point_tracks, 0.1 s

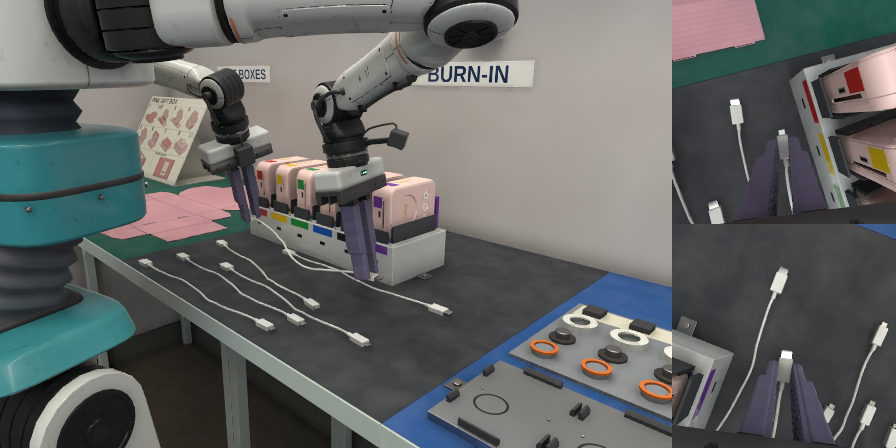R 47 70 820, 17 96 21, -55 27 -79, 15. L -174 -23 1067, 11 84 53, 80 -39 45, 12. Base. Camera 349, 0 -96 -28
0: (352.6, 193.2, 0.795)
1: (370.3, 264.3, 0.833)
2: (359.0, 271.7, 0.806)
10: (237.3, 158.7, 1.003)
11: (256.3, 209.0, 1.074)
12: (242.6, 214.9, 1.060)
base: (0.000, 0.000, 0.000)

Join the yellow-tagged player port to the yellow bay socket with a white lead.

0: (334.9, 189.2, 0.818)
1: (350.4, 259.3, 0.854)
2: (345.0, 263.6, 0.836)
10: (225.2, 158.4, 1.009)
11: (250.8, 207.7, 1.075)
12: (242.2, 212.3, 1.068)
